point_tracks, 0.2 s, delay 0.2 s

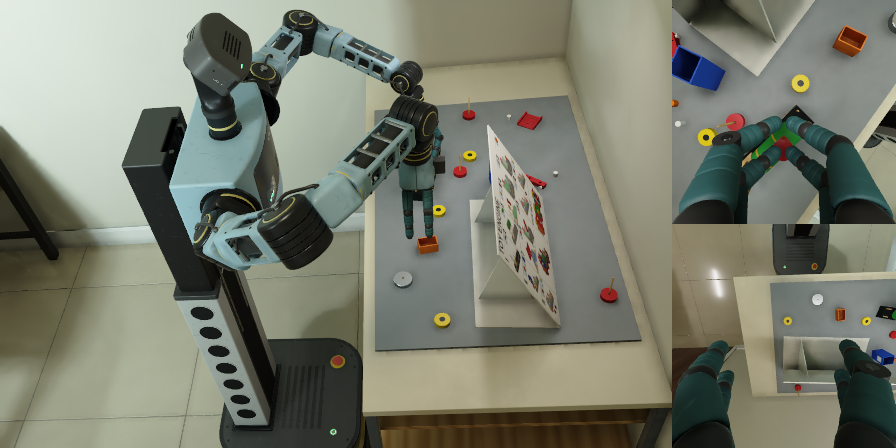R 161 -34 1400, 13 68 72, 6 -73 68, 112, tips 19 -66 131, 19 66 131, -19 66 131, -19 -66 131. L 242 -189 1917, 30 82 50, -84 47 -27, 3, tips 19 9 131, 19 -10 131, -19 -10 131, -19 9 131. Base. Camera 2213, -13 -68 -72
0: (414.8, 160.2, 1.313)
1: (418.3, 230.8, 1.355)
2: (416.9, 182.4, 1.445)
3: (0.019, -0.066, 0.131)
4: (0.019, 0.066, 0.131)
5: (-0.019, 0.066, 0.131)
6: (-0.019, -0.066, 0.131)
10: (414.9, 112.2, 1.858)
11: (422.2, 154.2, 1.914)
12: (429.2, 150.4, 1.920)
13: (0.019, 0.009, 0.131)
14: (0.019, -0.010, 0.131)
15: (-0.019, -0.010, 0.131)
16: (-0.019, 0.009, 0.131)
base: (0.000, 0.000, 0.000)

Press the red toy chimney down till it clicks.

0: (417.3, 159.4, 1.315)
1: (420.6, 229.9, 1.357)
2: (419.0, 181.7, 1.446)
10: (414.9, 109.6, 1.846)
11: (421.8, 152.2, 1.901)
12: (429.3, 148.1, 1.909)
13: (0.019, 0.013, 0.131)
14: (0.019, -0.013, 0.131)
15: (-0.019, -0.011, 0.132)
16: (-0.019, 0.013, 0.133)
